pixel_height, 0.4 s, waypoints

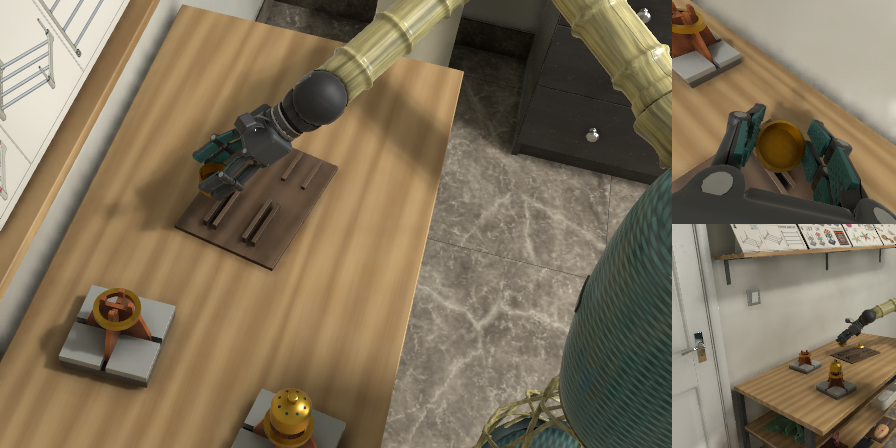R -54 1364 1214, -72 68 -16, -22 0 97, 57. Base. Camera 1473, 9 77 63, 99 -11 0

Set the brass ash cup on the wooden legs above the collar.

R166216147500497500487 B500500500
